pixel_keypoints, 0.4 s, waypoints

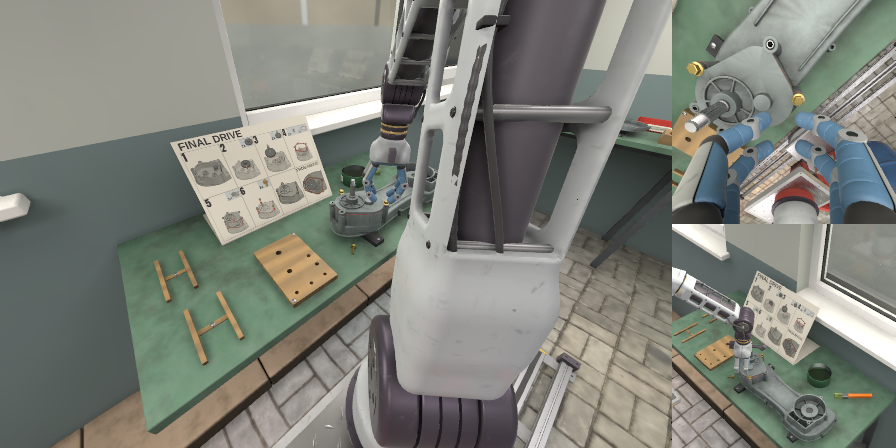R 122 -79 613, -4 81 59, 99 9 -6, 26, tips 19 -21 147, 18 21 147, -18 21 147, -18 -21 146. Base. Head -39 40. Camera 490, 0 -77 -64

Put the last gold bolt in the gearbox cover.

R547391477531462461547455502t500500500i500500500m500500500r500500500 B500501500
